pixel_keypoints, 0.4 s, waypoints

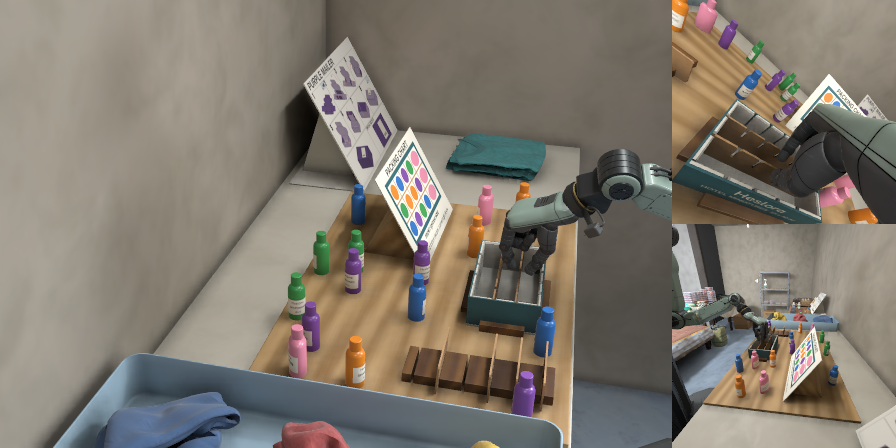R 349 75 1623, -5 80 60, -91 -29 31, 5, tips 20 39 149, 21 73 150, 8 53 87, -13 49 79. Base. Camera 908, 0 -89 -46

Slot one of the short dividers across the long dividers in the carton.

R697454489693536489678529490t500500500i500500500m499500502r500500500 B500500500
